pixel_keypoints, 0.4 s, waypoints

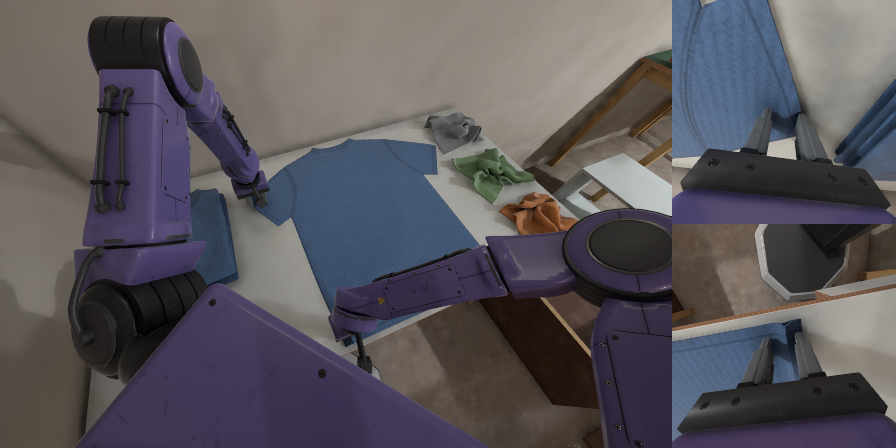R 36 258 614, 0 54 84, -93 31 -20, 32. L -259 -79 828, -8 37 92, -93 31 -21, 34. Base. Head 29 57. Camera 1470, 0 -54 -84

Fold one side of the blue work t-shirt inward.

R519636510524647506509657509 L415434506417465507429460504 B500500500
